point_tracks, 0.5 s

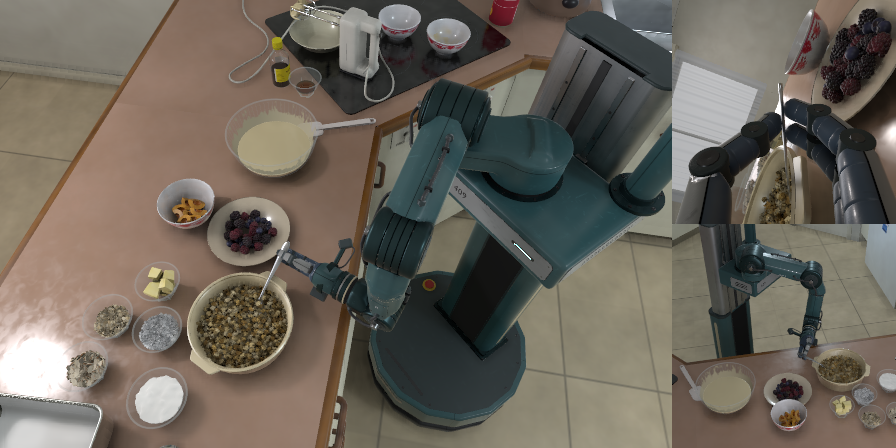R -104 63 985, -86 -43 29, 22 20 96, 0, tips 0 -8 123, 10 6 124, -10 7 124. Camera 938, 0 -56 -83
0: (334.7, 281.5, 0.951)
1: (282.1, 253.4, 0.975)
2: (285.2, 254.8, 0.994)
3: (0.000, -0.008, 0.123)
4: (0.010, 0.006, 0.124)
5: (-0.010, 0.007, 0.124)

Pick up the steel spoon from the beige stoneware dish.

0: (329.8, 287.4, 0.937)
1: (276.5, 258.9, 0.962)
2: (280.0, 259.7, 0.981)
3: (0.000, 0.017, 0.106)
4: (0.010, -0.013, 0.112)
5: (-0.010, -0.015, 0.112)
